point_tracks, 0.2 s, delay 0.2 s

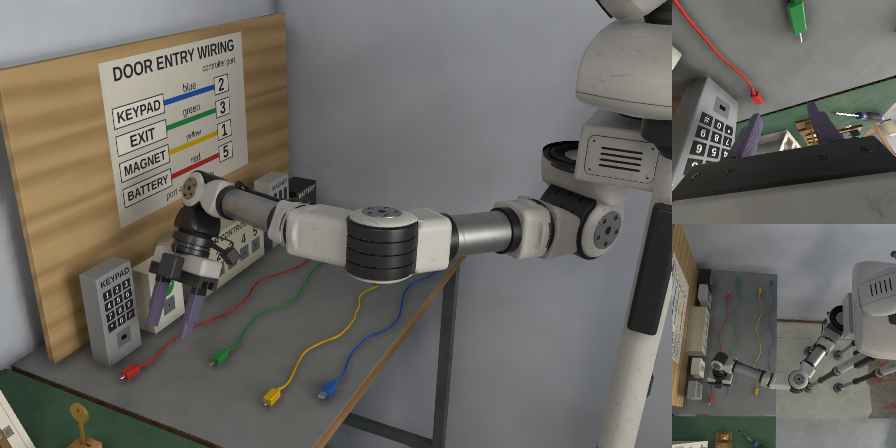R -272 165 1116, -26 96 -5, 84 20 -51, 63. Base. Camera 692, 0 -92 -40
0: (188.5, 252.8, 1.122)
1: (150.8, 316.9, 1.137)
2: (186.9, 331.0, 1.095)
base: (0.000, 0.000, 0.000)

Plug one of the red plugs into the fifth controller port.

0: (166.2, 271.2, 1.141)
1: (130.3, 334.1, 1.155)
2: (161.6, 347.8, 1.116)
